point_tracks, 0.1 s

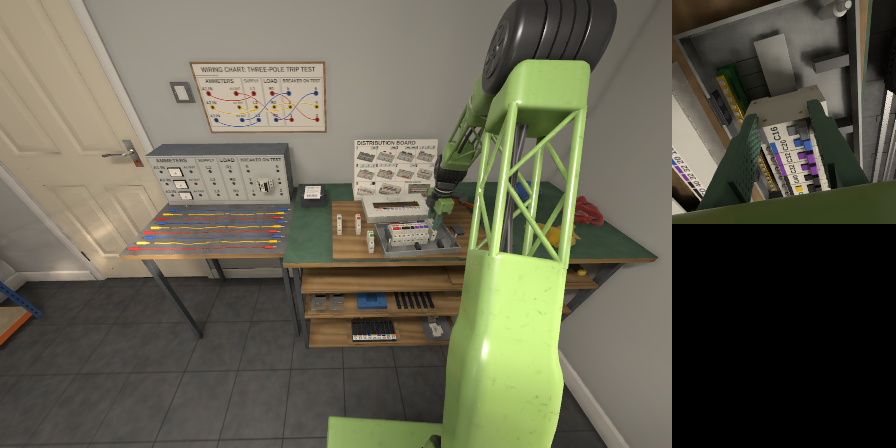R 384 1 973, 0 79 62, 10 62 -78, 44. Base. Head 3 38. Camera 694, 0 -78 -62
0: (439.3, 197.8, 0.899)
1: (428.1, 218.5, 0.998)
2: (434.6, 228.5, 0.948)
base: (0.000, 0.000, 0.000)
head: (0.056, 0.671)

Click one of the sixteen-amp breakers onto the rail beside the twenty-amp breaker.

0: (436.9, 199.6, 0.902)
1: (426.6, 221.1, 0.996)
2: (431.5, 228.8, 0.957)
